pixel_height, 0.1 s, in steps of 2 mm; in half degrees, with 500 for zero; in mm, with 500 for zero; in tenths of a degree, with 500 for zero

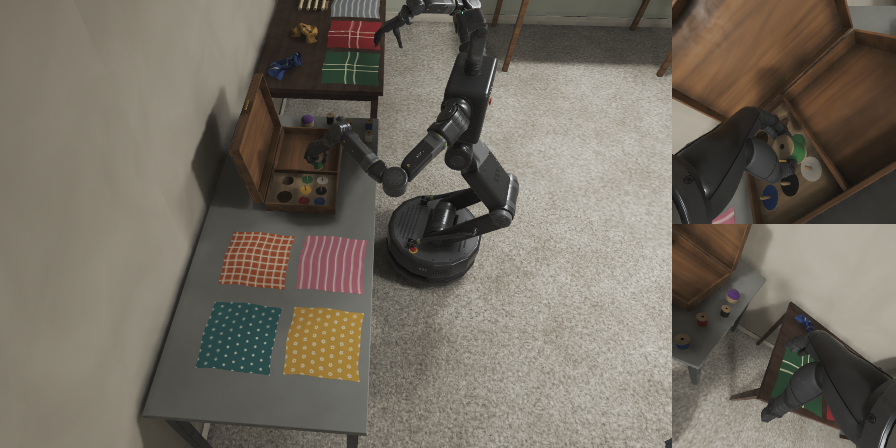R 230 1213 2046, 0 100 0, -99 0 17, 96, tips 15 -12 123, 21 106 124, 4 106 125, -13 107 122, -28 104 102. L -102 1403 1459, 1 100 0, 98 -1 -18, 30, tips 15 -23 124, 24 -68 125, 6 -67 125, -10 -43 56, -22 -42 51. Base. Camera 2336, -1 78 62, 100 2 0

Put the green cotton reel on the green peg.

R388044561 L309161467500492500485t502481496i499511498m500509497r500500500l500500500
